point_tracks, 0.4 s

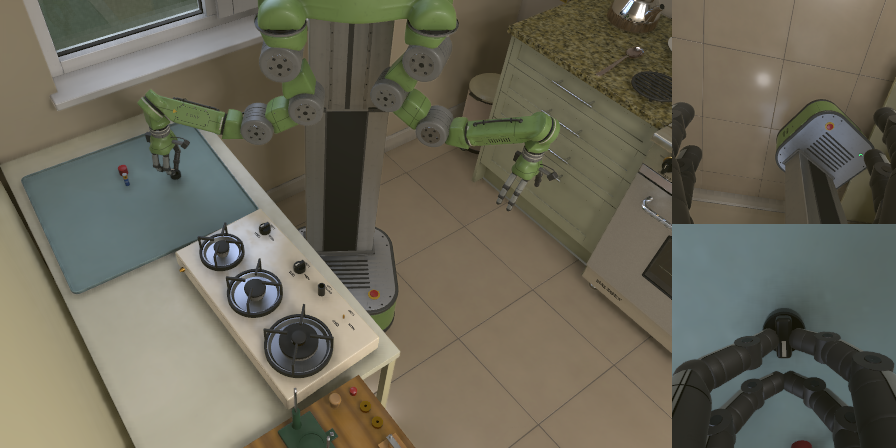R -542 -182 1978, -3 66 75, -24 72 -65, 6, tips 19 -11 146, 18 11 146, -18 5 146, -18 -6 146. L 562 -99 1871, -3 66 75, -72 51 -47, 126, tips 18 74 147, 18 -74 147, -18 -74 147, -18 74 147. Base. Camera 2235, 3 -66 -75
0: (161.4, 138.7, 1.888)
1: (169.8, 164.3, 1.987)
2: (166.4, 169.6, 1.970)
3: (0.019, -0.011, 0.146)
4: (0.018, 0.011, 0.146)
5: (-0.018, 0.005, 0.146)
6: (-0.018, -0.006, 0.146)
10: (528.2, 162.3, 1.781)
11: (503.8, 202.7, 1.837)
12: (531.1, 179.5, 1.906)
13: (0.018, 0.074, 0.147)
14: (0.018, -0.074, 0.147)
15: (-0.018, -0.074, 0.147)
16: (-0.018, 0.074, 0.147)
base: (0.000, 0.000, 0.000)

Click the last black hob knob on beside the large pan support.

0: (160.5, 144.2, 1.809)
1: (168.9, 171.0, 1.906)
2: (166.6, 175.4, 1.893)
3: (0.019, 0.003, 0.140)
4: (0.018, -0.008, 0.137)
5: (-0.018, -0.013, 0.136)
6: (-0.018, 0.012, 0.136)
10: (528.3, 162.4, 1.781)
11: (503.9, 202.7, 1.837)
12: (531.2, 179.5, 1.906)
